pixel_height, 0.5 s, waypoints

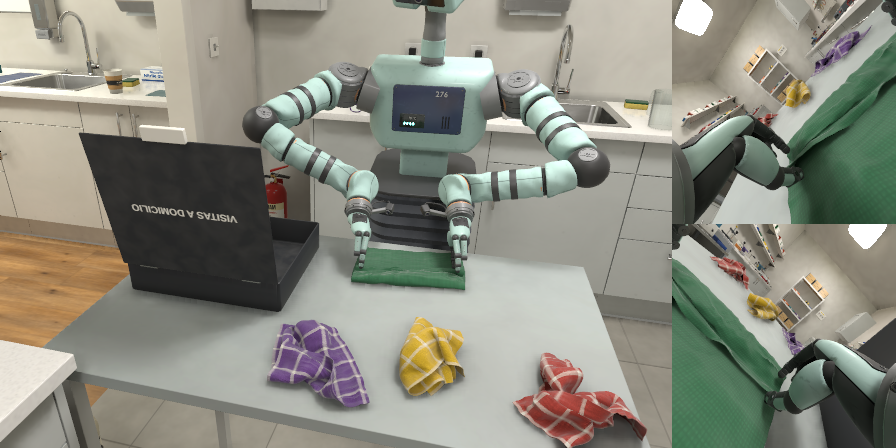R 63 576 1010, -3 92 -40, -6 -40 -92, 13, tips 13 21 105, 13 58 105, 5 36 63. L 275 576 994, -3 91 -40, 6 40 91, 14, tips 13 -21 105, 13 -58 105, 5 -36 62. Base. Camera 598, 0 43 90, 100 -1 0

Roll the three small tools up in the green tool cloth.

R361249053501500500499t500499500i500500500m500500499 L457253054501500500500t500501500i500500501m500500500 B500500500
